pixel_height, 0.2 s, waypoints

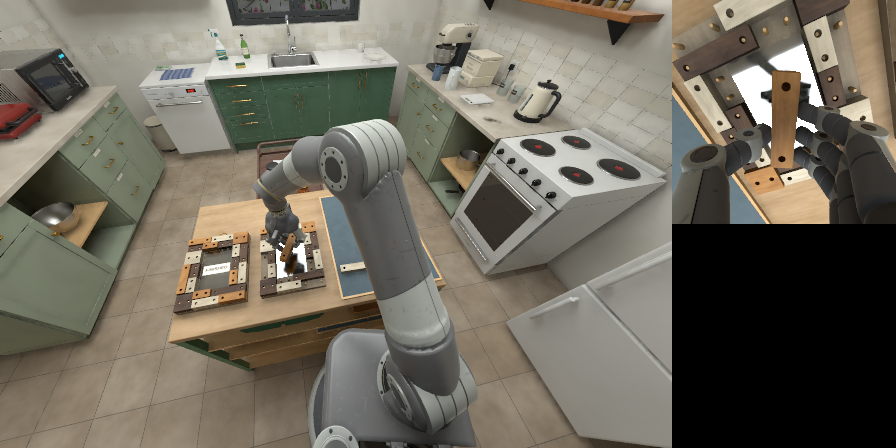R -181 719 488, 2 100 0, -97 2 24, 24, tips 0 -25 176, 30 22 178, 0 22 178, -30 22 178. Base. Camera 815, 0 78 63, 100 0 0

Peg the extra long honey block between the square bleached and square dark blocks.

R274247095500483501485t500507498i500496499m500495499r500496499 B500500500
